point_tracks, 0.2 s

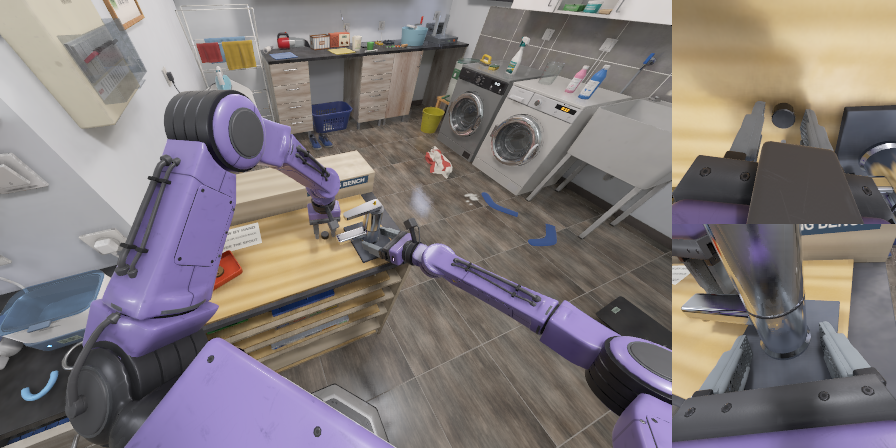R 127 47 728, -63 -23 74, 73 -51 46, 78. L -37 30 756, -1 67 74, 99 -12 12, 44. Base. Head 26 48. Camera 612, 0 -67 -74
0: (406.1, 249.3, 0.639)
1: (364.1, 245.8, 0.705)
2: (383.6, 229.6, 0.751)
10: (322.7, 206.2, 0.667)
11: (333.3, 230.8, 0.760)
12: (314.5, 233.2, 0.753)
base: (0.000, 0.000, 0.000)
head: (0.452, 0.838)

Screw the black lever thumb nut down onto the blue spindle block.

0: (404.8, 251.4, 0.650)
1: (363.8, 249.0, 0.718)
2: (382.9, 232.7, 0.763)
10: (323.1, 207.0, 0.673)
11: (333.5, 231.4, 0.766)
12: (314.9, 233.7, 0.758)
